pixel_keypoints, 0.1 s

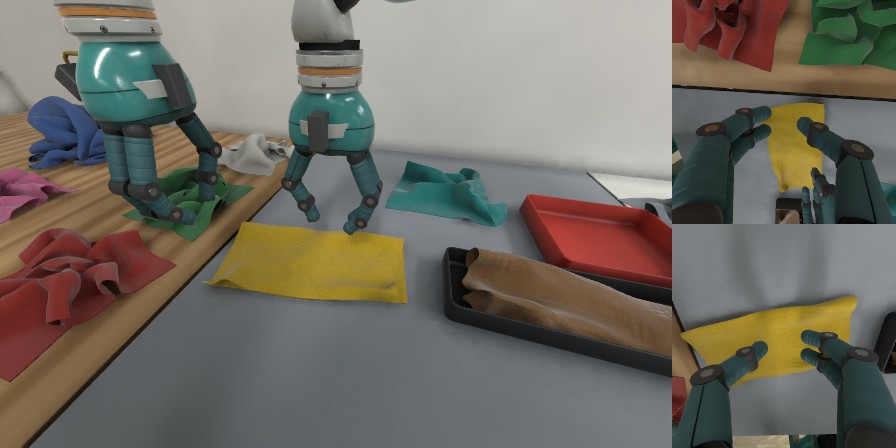R -5 -12 316, 0 79 61, 96 17 -22, 36, tips 0 -27 145, 12 27 146, -12 26 146. L -168 -28 278, 0 79 61, 28 -59 76, 28, tips 0 23 145, 12 -22 146, -12 -22 146. Base. Head 0 38. Camera 249, 0 -79 -62

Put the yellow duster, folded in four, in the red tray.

R485355492469493490508501498t500499500i500498500m500500501 L304284499371447505337481492t500500500i500499500m500500500
